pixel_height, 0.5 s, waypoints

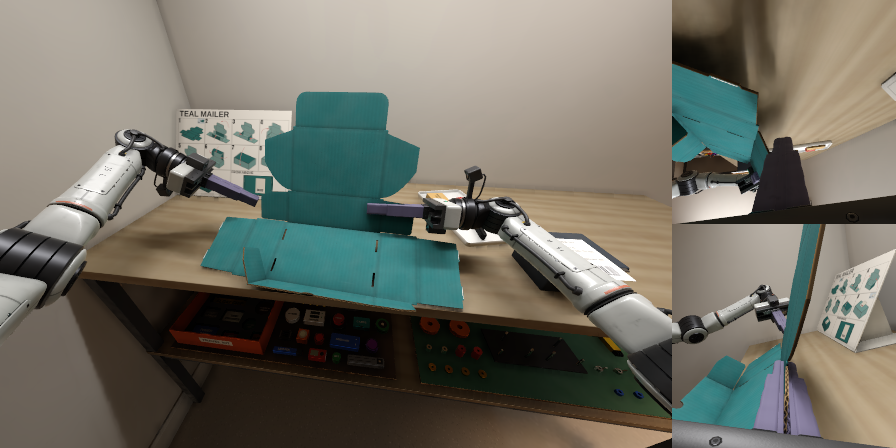R 83 252 444, -98 4 19, 19 35 92, 2. L -213 266 511, 85 52 7, -9 1 100, 0. Base. Head 10 34. Camera 365, 0 55 83, 100 0 0

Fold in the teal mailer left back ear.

R371207113499500500498 L263202110501499501501 E498501
